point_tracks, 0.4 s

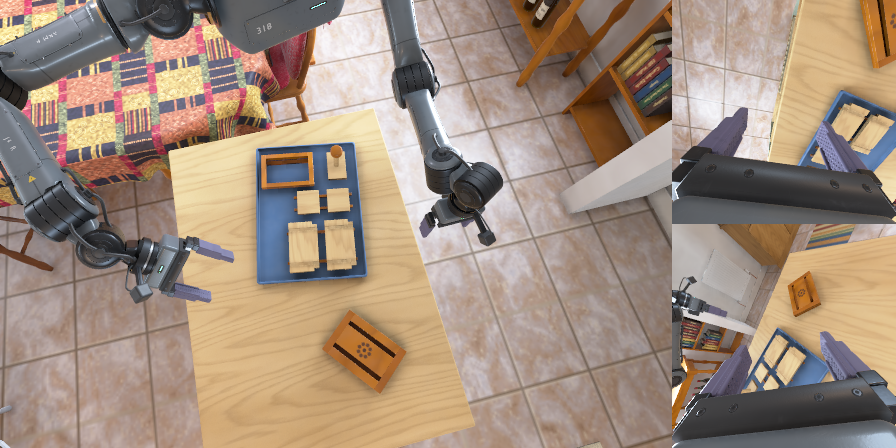R -244 106 752, 78 33 53, -52 81 26, 94. L 261 3 892, -3 37 93, -96 24 -13, 94. Base. Camera 1079, 0 -30 -95
0: (153.5, 258.5, 0.689)
1: (227.4, 253.1, 0.737)
2: (202.9, 296.6, 0.767)
10: (460.5, 203.8, 0.780)
11: (421.2, 230.1, 0.885)
12: (464.9, 218.8, 0.899)
base: (0.000, 0.000, 0.000)

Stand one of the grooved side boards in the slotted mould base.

0: (193.0, 264.4, 0.701)
1: (263.2, 250.9, 0.732)
2: (246.4, 297.0, 0.770)
10: (460.6, 203.7, 0.780)
11: (421.2, 230.1, 0.884)
12: (465.0, 218.8, 0.899)
